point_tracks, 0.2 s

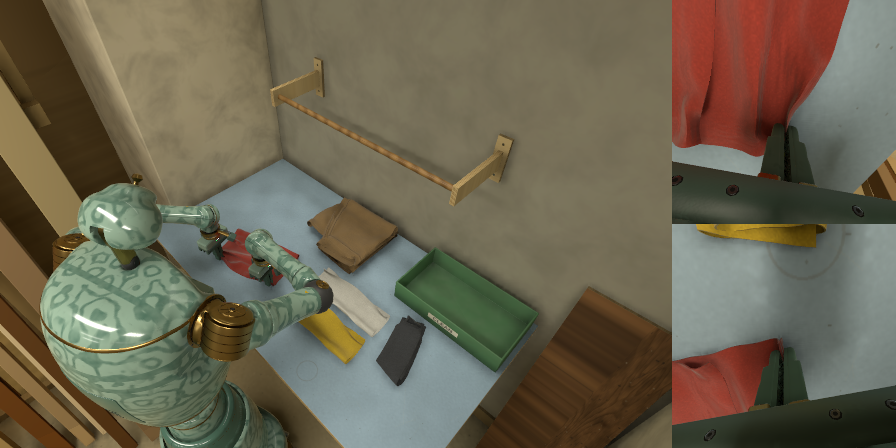R -240 205 1428, 3 71 71, -52 62 -59, 3. L -443 121 1520, 1 71 71, -52 61 -60, 3. Base. Camera 1158, -2 -71 -70
0: (262.5, 259.0, 1.343)
1: (269.7, 278.4, 1.435)
2: (265.8, 282.9, 1.421)
10: (210.9, 233.1, 1.435)
11: (216.2, 256.9, 1.513)
12: (220.3, 253.0, 1.527)
base: (0.000, 0.000, 0.000)

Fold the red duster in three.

0: (262.7, 258.1, 1.342)
1: (270.0, 277.6, 1.434)
2: (265.8, 282.3, 1.420)
10: (210.9, 232.5, 1.434)
11: (216.3, 256.1, 1.512)
12: (220.0, 252.7, 1.524)
